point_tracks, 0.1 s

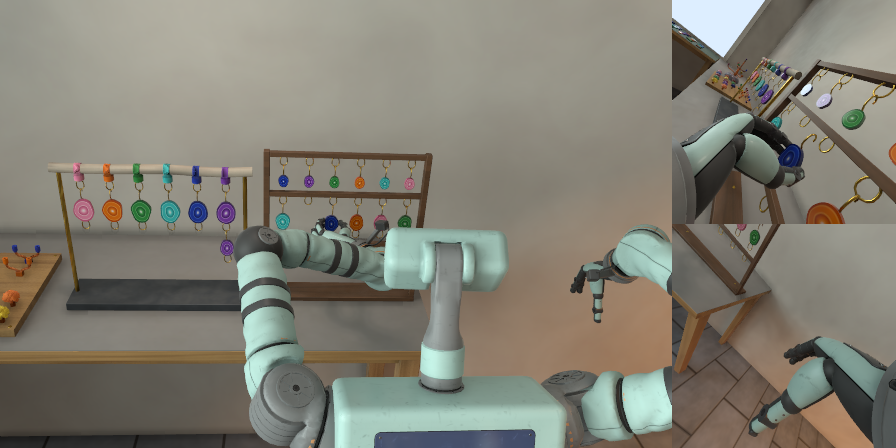R 492 154 1231, -6 88 46, -8 -47 88, 81, tips 13 -10 103, 18 89 104, 3 90 105. L -11 -1 1444, -7 -46 88, 100 2 9, 28, tips 13 -18 105, 18 -58 105, 3 -59 105. Base. Camera 1707, 6 -88 -47
0: (601.0, 248.8, 1.175)
1: (596.8, 317.0, 1.186)
2: (574.8, 287.3, 1.275)
3: (0.013, -0.010, 0.103)
4: (0.018, 0.089, 0.104)
5: (0.003, 0.090, 0.105)
10: (333.8, 248.5, 1.338)
11: (340.6, 222.6, 1.446)
12: (320.0, 222.3, 1.442)
13: (0.013, -0.018, 0.105)
14: (0.018, -0.058, 0.105)
15: (0.003, -0.059, 0.105)
base: (0.000, 0.000, 0.000)

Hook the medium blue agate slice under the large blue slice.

0: (600.9, 248.8, 1.175)
1: (596.7, 317.0, 1.186)
2: (574.7, 287.3, 1.275)
10: (324.1, 252.8, 1.330)
11: (328.3, 226.4, 1.437)
12: (314.0, 226.2, 1.434)
13: (0.014, -0.033, 0.101)
14: (0.018, -0.050, 0.103)
15: (0.003, -0.054, 0.104)
